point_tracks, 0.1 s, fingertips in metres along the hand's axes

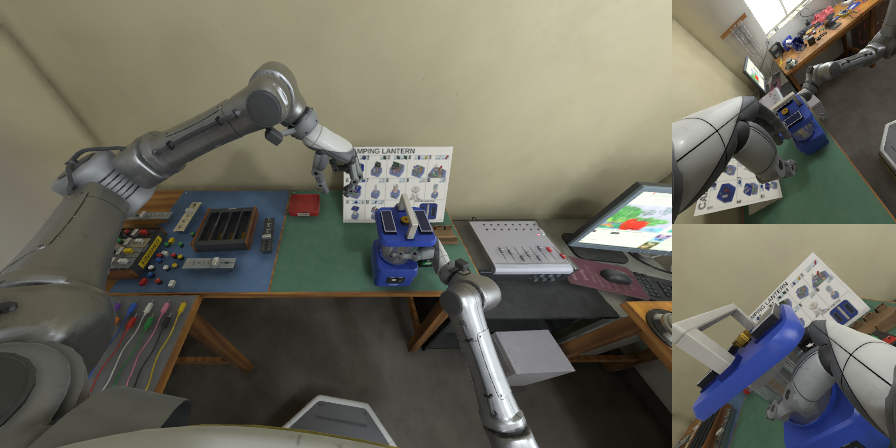R 188 48 667, -89 -15 43, 42 -65 63, 88, tips 10 -1 134, 24 103 136, 6 104 135, -12 104 131. L 1 -82 530, 0 69 72, -100 0 0, 34, tips 14 -26 134, 25 -76 135, 6 -75 135, -11 -43 71. Base. Head 8 46. Camera 680, 0 -69 -72
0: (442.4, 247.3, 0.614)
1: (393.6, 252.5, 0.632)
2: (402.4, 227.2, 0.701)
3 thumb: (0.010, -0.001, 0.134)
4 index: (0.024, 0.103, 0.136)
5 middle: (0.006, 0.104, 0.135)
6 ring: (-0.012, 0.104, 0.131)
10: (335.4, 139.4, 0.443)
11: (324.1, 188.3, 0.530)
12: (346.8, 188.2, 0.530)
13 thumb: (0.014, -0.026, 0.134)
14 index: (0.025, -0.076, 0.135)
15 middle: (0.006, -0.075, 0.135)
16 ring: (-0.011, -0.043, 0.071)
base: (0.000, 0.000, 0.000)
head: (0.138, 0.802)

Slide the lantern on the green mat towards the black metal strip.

0: (443.3, 245.1, 0.608)
1: (394.6, 248.3, 0.631)
2: (402.3, 226.5, 0.689)
3 thumb: (0.011, 0.024, 0.134)
4 index: (0.024, 0.089, 0.137)
5 middle: (0.007, 0.096, 0.135)
6 ring: (-0.011, 0.100, 0.132)
10: (335.6, 139.4, 0.444)
11: (324.1, 188.2, 0.530)
12: (347.0, 188.2, 0.530)
13 thumb: (0.015, -0.025, 0.134)
14 index: (0.026, -0.075, 0.135)
16 ring: (-0.011, -0.043, 0.072)
